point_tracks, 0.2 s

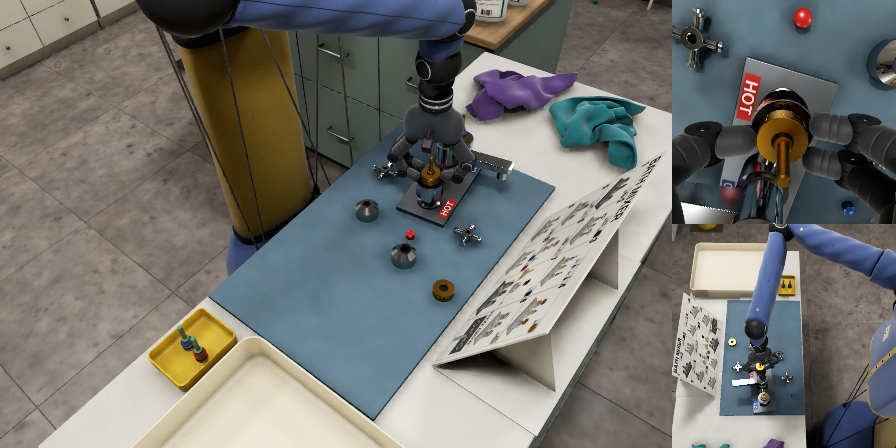R 190 -96 1136, 7 67 74, -94 -21 28, 37, tips 0 -32 159, 15 28 160, -15 26 160. Camera 885, -7 -67 -74
0: (432.6, 128.5, 1.047)
1: (443.0, 178.1, 1.128)
2: (415.5, 172.9, 1.144)
3: (0.000, -0.032, 0.159)
4: (0.015, 0.028, 0.160)
5: (-0.015, 0.026, 0.160)

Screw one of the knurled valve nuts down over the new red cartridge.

0: (432.1, 128.8, 1.047)
1: (442.7, 174.3, 1.136)
2: (414.7, 177.0, 1.136)
5: (-0.015, 0.028, 0.160)
